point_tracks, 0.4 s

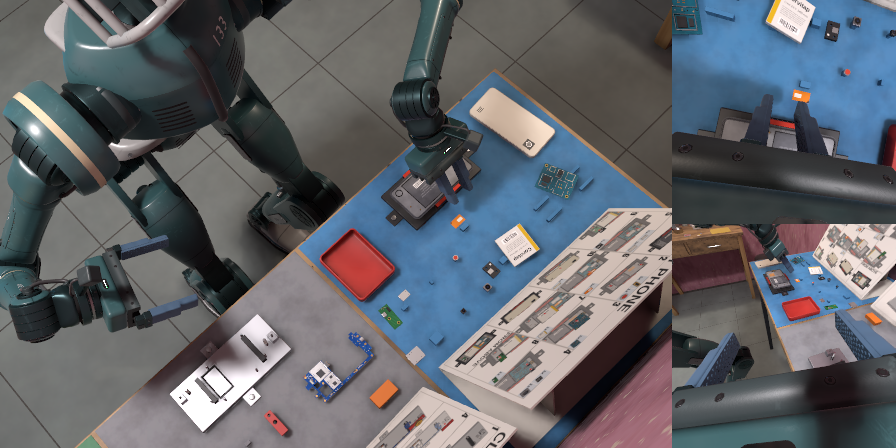R -245 72 1278, 87 -28 41, 47 72 -51, 110. L 214 -59 1466, 42 67 62, -71 66 -23, 26. Base. Camera 1400, -5 -37 -93
0: (95.9, 295.4, 1.229)
1: (158.3, 239.5, 1.311)
2: (190.1, 303.5, 1.245)
10: (433.6, 139.2, 1.393)
11: (448.7, 197.8, 1.461)
12: (466.6, 180.7, 1.472)
base: (0.000, 0.000, 0.000)

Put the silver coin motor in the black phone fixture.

0: (96.0, 295.6, 1.229)
1: (158.3, 239.7, 1.311)
2: (190.2, 303.7, 1.245)
10: (431.5, 187.0, 1.361)
11: (448.0, 244.3, 1.430)
12: (466.1, 226.1, 1.440)
